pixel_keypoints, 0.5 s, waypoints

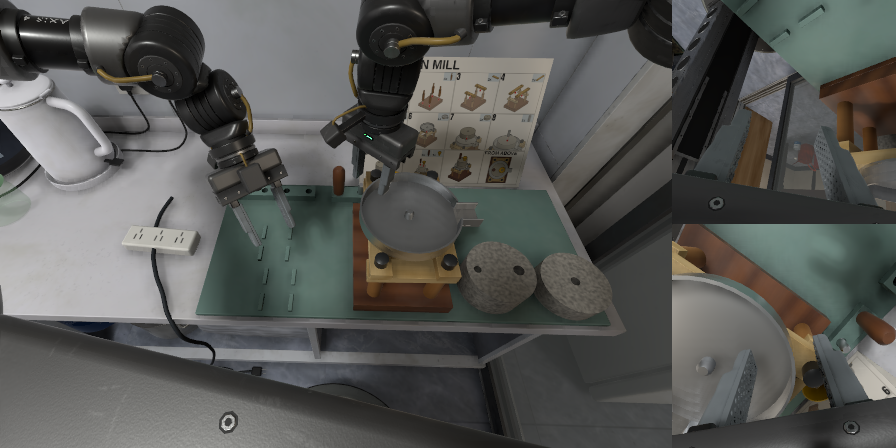R 62 -81 549, -2 58 82, -74 -56 38, 48. L -106 9 515, 34 87 37, 81 -47 35, 54. Base. Head 12 55. Camera 1381, 0 -57 -82

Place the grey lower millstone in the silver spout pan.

R580309499567433469554369531 L448331527494407575462449549 B500500500
